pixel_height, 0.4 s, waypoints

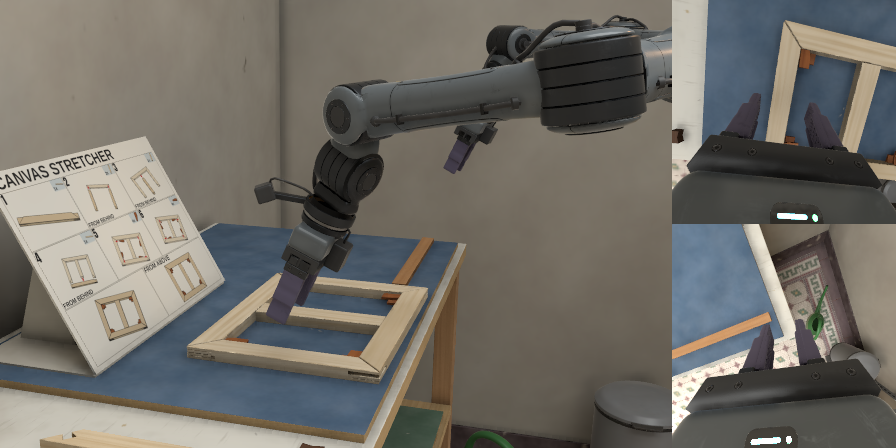R 265 278 1668, -38 90 19, 45 0 89, 32. L -61 355 981, -38 92 12, 29 0 96, 63. Base. Camera 460, 0 24 97, 100 -1 0

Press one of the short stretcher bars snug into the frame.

R453164182500500500500 L287317082500500500500 B500500500
